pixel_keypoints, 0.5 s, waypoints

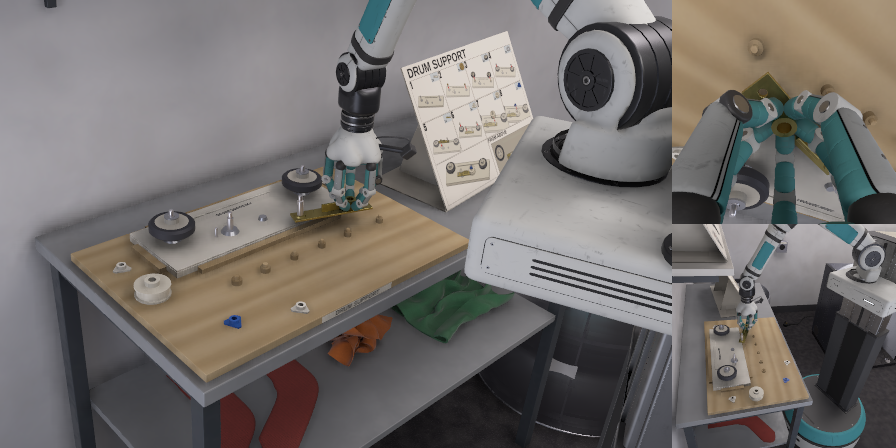R 28 -45 1456, -6 87 50, -93 13 -34, 15, tips 0 -15 146, 14 -5 146, 9 13 146, -9 14 147, -14 -4 146. Base. Camera 748, 7 -86 -50

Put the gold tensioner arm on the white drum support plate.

R496367483496456478485455488t500520487i474510480m484475479r516474479l527509480
